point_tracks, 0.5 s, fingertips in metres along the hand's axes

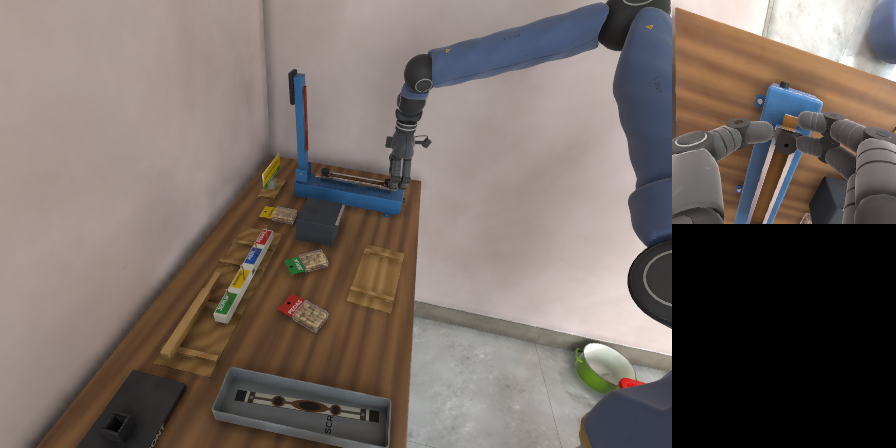R 189 -135 1137, -7 78 62, 1 62 -78, 26, tips 0 -24 157, 15 24 160, -15 25 160. Base. Camera 679, 7 -78 -62
0: (400.5, 147.3, 1.063)
1: (392.5, 177.5, 1.155)
2: (394.5, 185.0, 1.119)
3 thumb: (0.000, -0.024, 0.157)
4 index: (0.015, 0.024, 0.160)
5 middle: (-0.015, 0.025, 0.160)
base: (0.000, 0.000, 0.000)

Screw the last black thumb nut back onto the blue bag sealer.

0: (394.3, 147.8, 1.062)
1: (386.8, 177.7, 1.156)
2: (388.7, 185.7, 1.118)
3 thumb: (0.000, -0.026, 0.158)
